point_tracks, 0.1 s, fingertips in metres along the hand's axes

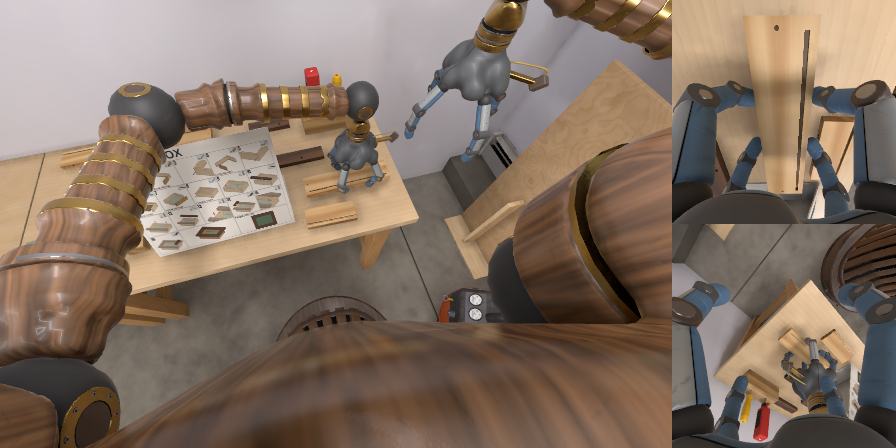R 267 -238 602, 0 42 91, -97 23 -11, 174, tips 0 -97 179, 97 0 179, 0 97 179, -97 0 179. L 58 -159 828, 1 42 91, 86 46 -22, 90, tips 0 56 178, 55 -2 178, 2 -53 178, -55 3 178. Base. Camera 744, 0 -42 -91
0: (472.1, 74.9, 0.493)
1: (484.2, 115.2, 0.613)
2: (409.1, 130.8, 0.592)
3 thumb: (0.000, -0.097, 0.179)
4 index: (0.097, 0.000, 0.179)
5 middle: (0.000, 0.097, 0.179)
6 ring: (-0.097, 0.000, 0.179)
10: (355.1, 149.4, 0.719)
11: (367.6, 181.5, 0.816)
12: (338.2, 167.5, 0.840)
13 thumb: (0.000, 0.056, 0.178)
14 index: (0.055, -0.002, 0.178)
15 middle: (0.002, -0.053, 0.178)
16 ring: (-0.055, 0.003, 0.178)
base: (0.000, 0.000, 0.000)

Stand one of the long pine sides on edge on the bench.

0: (472.1, 74.9, 0.493)
1: (481.5, 115.9, 0.612)
2: (412.0, 130.3, 0.592)
3 thumb: (0.000, -0.092, 0.179)
4 index: (0.086, 0.000, 0.179)
5 middle: (0.000, 0.086, 0.179)
6 ring: (-0.086, 0.000, 0.179)
10: (354.5, 135.9, 0.672)
11: (366.2, 171.0, 0.769)
12: (339.7, 157.9, 0.792)
13 thumb: (0.000, 0.045, 0.176)
14 index: (0.039, 0.004, 0.174)
15 middle: (-0.003, -0.037, 0.174)
16 ring: (-0.040, -0.002, 0.174)
